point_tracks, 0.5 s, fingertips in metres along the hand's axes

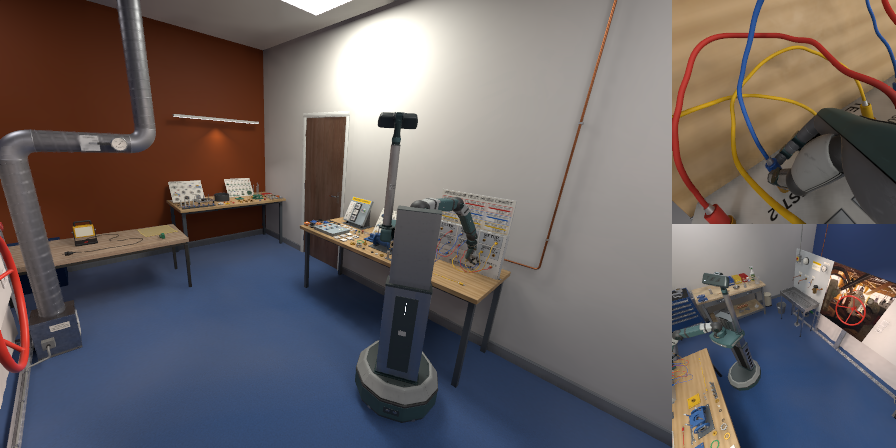R 1078 301 2143, 69 72 3, -55 50 67, 1, tips 14 35 124, 17 58 126, 6 45 63. Base. Camera 1711, 5 -96 -28
0: (465.3, 251.0, 2.140)
1: (477.1, 261.7, 2.136)
2: (474.7, 262.8, 2.150)
3 thumb: (0.014, 0.035, 0.124)
4 index: (0.017, 0.058, 0.126)
5 middle: (0.006, 0.045, 0.063)
base: (0.000, 0.000, 0.000)

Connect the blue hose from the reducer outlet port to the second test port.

0: (465.8, 250.8, 2.144)
1: (477.6, 261.6, 2.141)
2: (475.2, 262.6, 2.154)
3 thumb: (0.019, 0.073, 0.105)
4 index: (0.023, 0.021, 0.104)
5 middle: (0.006, 0.045, 0.062)
